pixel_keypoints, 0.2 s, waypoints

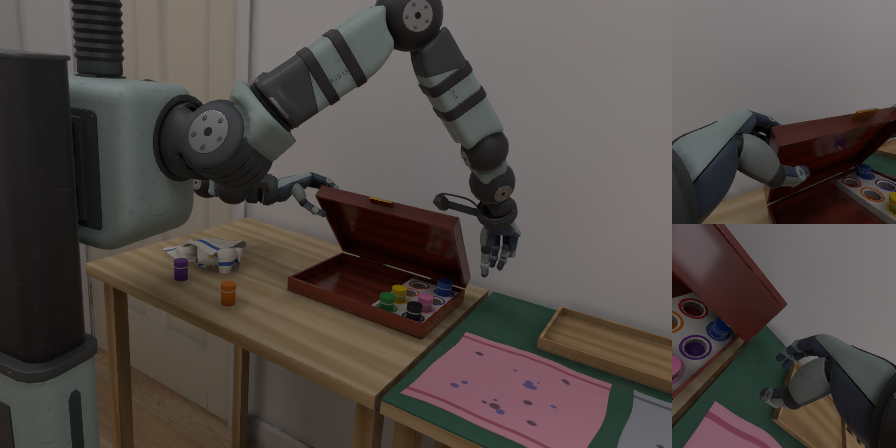R 284 78 977, -7 95 30, 61 -20 76, 40, tips 12 13 105, 20 65 106, 5 65 105, -8 34 55. L -15 -45 1124, 81 58 -3, -52 69 -51, 46, tips 13 -10 104, 18 -68 105, 4 -69 105, -10 -69 102. Base. Camera 470, 8 -95 -30

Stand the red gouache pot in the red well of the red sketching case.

R663468500646569498659555502t500500500i500499500m500499500r500500500 L437439486479500493492468485t500500500i500499500m500500500r500500500 B500500500
